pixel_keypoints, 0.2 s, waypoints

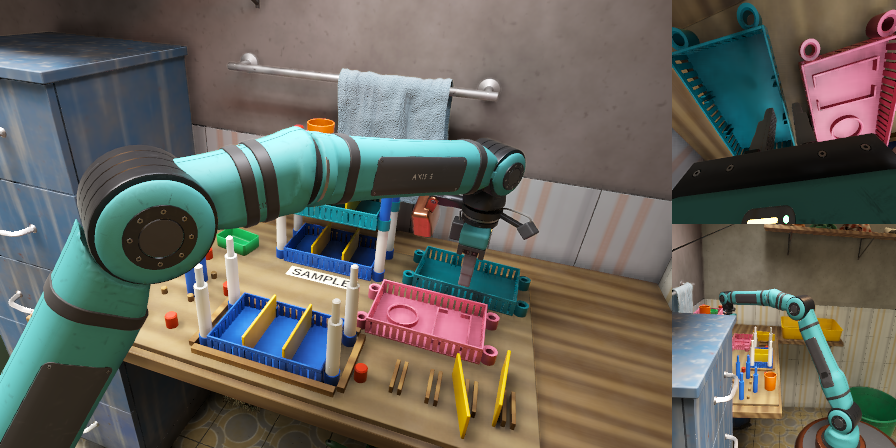R 252 99 856, -5 87 48, -40 42 -81, 24. Camera 563, 5 -88 -48

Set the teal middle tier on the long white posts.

R641496502630567502626585502
